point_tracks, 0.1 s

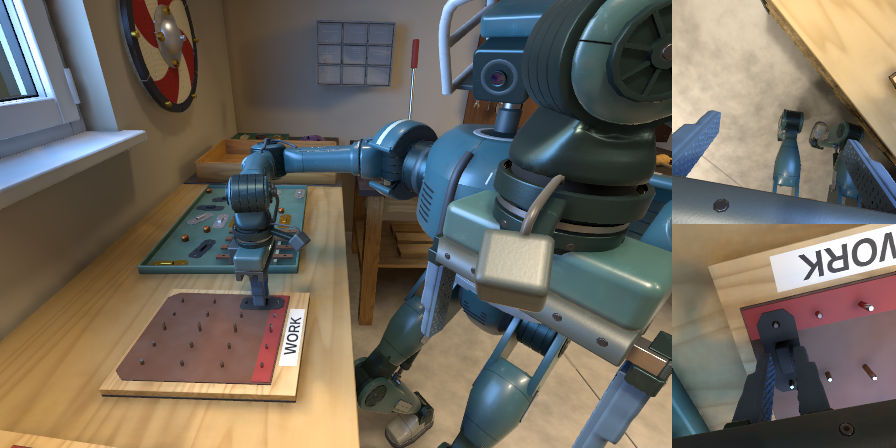R -143 135 630, -2 89 46, -2 46 -89, 19. L 120 107 244, -2 89 46, -58 -39 72, 110. Base. Camera 455, 2 -89 -46
0: (254.2, 239.4, 0.575)
1: (262.5, 287.4, 0.647)
2: (258.0, 300.6, 0.613)
10: (550.0, 224.5, 0.189)
11: (429.0, 316.4, 0.291)
12: (599.2, 444.6, 0.197)
base: (0.000, 0.000, 0.000)

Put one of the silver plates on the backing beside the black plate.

0: (253.6, 228.2, 0.569)
1: (262.2, 277.9, 0.641)
2: (257.4, 290.7, 0.607)
